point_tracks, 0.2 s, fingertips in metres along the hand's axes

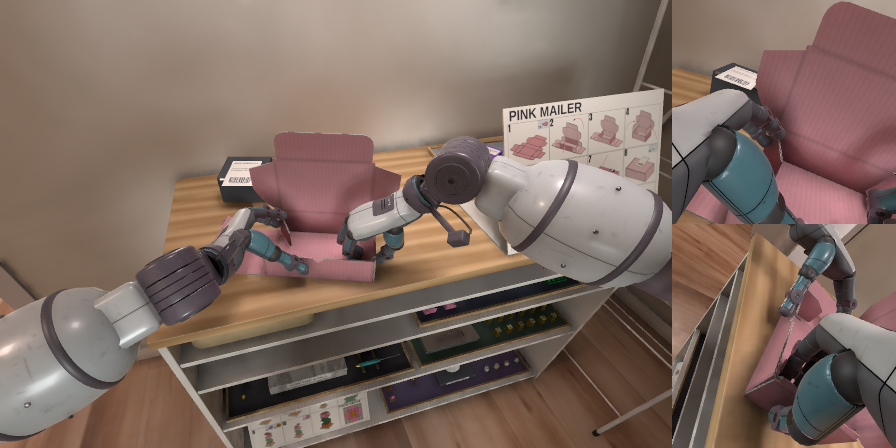R 69 64 654, 3 60 80, -99 -7 8, 22, tips 22 39 152, 30 82 154, 6 81 154. L -97 33 659, 68 20 71, 44 67 -60, 119, tips 20 15 151, 32 -124 154, 6 -127 155. Base. Head 0 41. Camera 512, 0 -76 -65
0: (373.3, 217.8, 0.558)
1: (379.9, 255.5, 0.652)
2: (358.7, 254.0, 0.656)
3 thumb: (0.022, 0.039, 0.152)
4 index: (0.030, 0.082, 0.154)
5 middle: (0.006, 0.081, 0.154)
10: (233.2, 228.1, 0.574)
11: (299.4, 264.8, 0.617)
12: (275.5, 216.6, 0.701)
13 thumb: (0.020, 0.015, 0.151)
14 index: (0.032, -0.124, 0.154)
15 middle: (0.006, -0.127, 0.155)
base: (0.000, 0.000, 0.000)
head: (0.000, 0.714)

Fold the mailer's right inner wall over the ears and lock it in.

0: (373.8, 219.5, 0.560)
1: (376.2, 256.9, 0.654)
2: (363.3, 255.9, 0.656)
3 thumb: (0.022, 0.045, 0.151)
4 index: (0.030, 0.079, 0.154)
5 middle: (0.006, 0.079, 0.153)
10: (235.7, 230.5, 0.581)
11: (299.5, 265.5, 0.624)
12: (277.8, 224.5, 0.705)
13 thumb: (0.022, 0.012, 0.153)
14 index: (0.030, -0.120, 0.155)
